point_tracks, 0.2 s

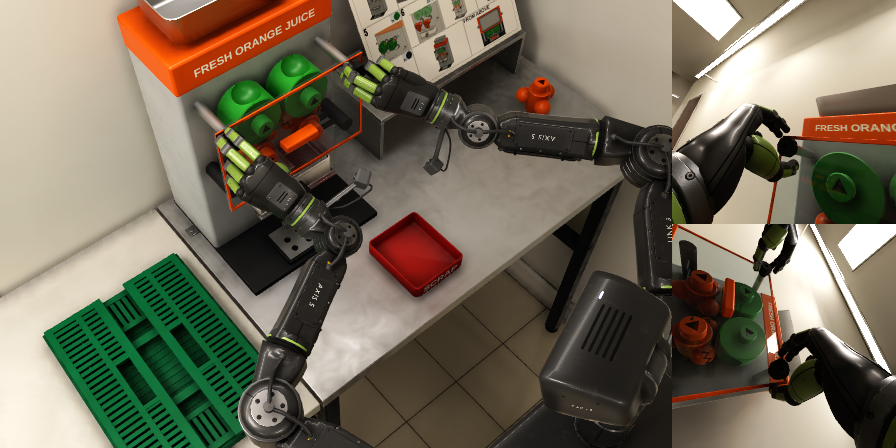R 41 -261 1316, -62 -62 48, -68 12 -73, 45, tips 15 17 124, 24 77 125, 6 77 125, -10 41 64, -22 40 58. L -157 -129 1224, -63 -61 48, 44 22 87, 45, tips 14 -17 124, 24 -77 126, 6 -77 125, -10 -41 64, -21 -39 59. Base. Camera 1305, -2 -60 -80
0: (405.4, 109.3, 1.259)
1: (371.0, 71.9, 1.340)
2: (346.3, 70.9, 1.293)
3: (0.015, 0.017, 0.124)
4: (0.024, 0.077, 0.125)
5: (0.006, 0.077, 0.125)
6: (-0.010, 0.041, 0.064)
7: (-0.022, 0.040, 0.058)
10: (281.9, 186.8, 1.167)
11: (248.1, 149.0, 1.253)
12: (225.5, 136.4, 1.196)
13: (0.014, -0.017, 0.124)
14: (0.024, -0.077, 0.126)
15: (0.006, -0.077, 0.125)
16: (-0.010, -0.041, 0.064)
17: (-0.021, -0.039, 0.059)
base: (0.000, 0.000, 0.000)

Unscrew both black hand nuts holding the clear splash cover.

0: (405.3, 109.2, 1.258)
1: (366.0, 79.2, 1.344)
2: (351.2, 63.0, 1.287)
6: (-0.010, 0.041, 0.065)
7: (-0.022, 0.040, 0.059)
10: (281.2, 186.2, 1.167)
11: (241.0, 154.7, 1.252)
12: (232.0, 129.0, 1.197)
13: (0.015, -0.016, 0.124)
16: (-0.010, -0.041, 0.065)
